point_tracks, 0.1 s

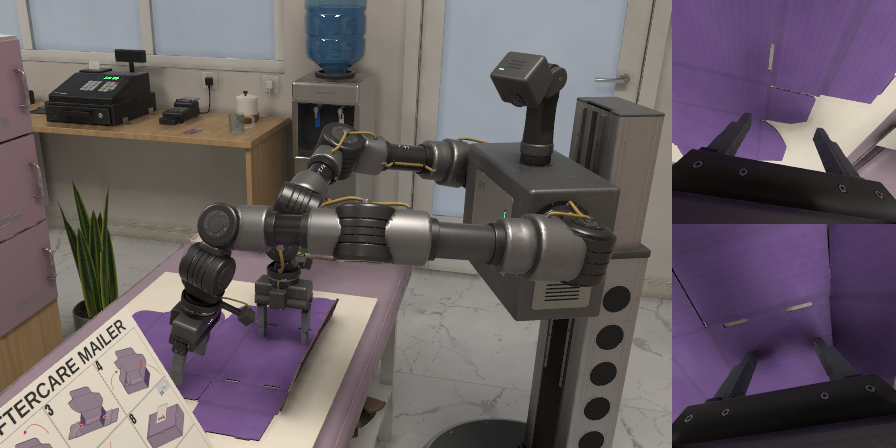R -109 231 1404, -2 95 31, 97 10 -23, 80. L -270 254 1232, -25 86 45, -27 38 -88, 86. Base. Camera 736, 1 -93 -36
0: (282.9, 280.2, 1.367)
1: (260.4, 330.0, 1.416)
2: (305.7, 336.6, 1.392)
10: (198.2, 309.1, 1.179)
11: (173.8, 378.4, 1.185)
12: (200.5, 345.8, 1.279)
base: (0.000, 0.000, 0.000)

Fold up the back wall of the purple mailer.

0: (282.7, 285.8, 1.372)
1: (260.4, 335.2, 1.421)
2: (305.5, 341.8, 1.398)
10: (196.7, 310.4, 1.179)
11: (172.4, 379.7, 1.186)
12: (199.2, 347.0, 1.280)
